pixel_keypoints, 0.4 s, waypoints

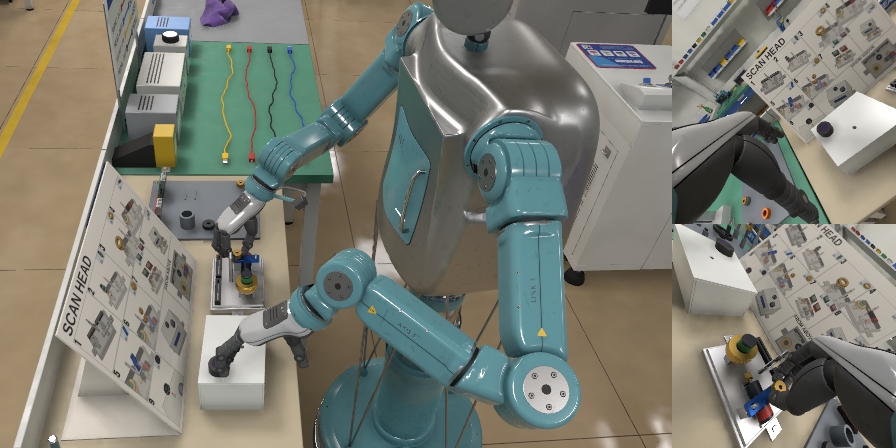R -206 60 1322, -8 77 64, -84 29 -45, 12, tips 15 32 124, 24 58 125, 6 59 125. L -109 212 964, -9 77 64, 99 0 15, 96, tips 15 12 123, 21 -106 124, 4 -107 125. Base. Camera 1775, 9 -76 -64

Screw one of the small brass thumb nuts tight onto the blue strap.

R400473500405540496396542504t502521492i498489496m500490495 L430626500t500500500m500500500 B500500500
